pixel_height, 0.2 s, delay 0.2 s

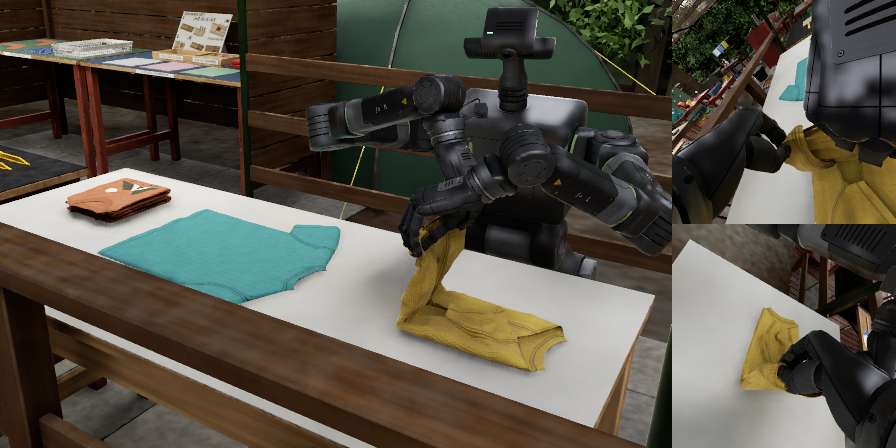R 218 432 1132, -19 98 12, 58 21 -79, 0, tips 17 52 119, 20 60 127, 4 51 124, -13 49 121, -28 51 109. L 148 433 1021, -18 98 12, 96 20 -22, 0, tips 16 -46 121, 18 -61 126, 3 -59 126, -13 -52 122, -28 -54 110. Base. Camera 600, 0 36 93, 100 -1 0

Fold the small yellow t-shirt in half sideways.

R483230159504500507500t503522486i500475489m501492496r500500500l500500500 L454256158504500507500t504475486i502523490m501512494r500499500l500499500 B500500500
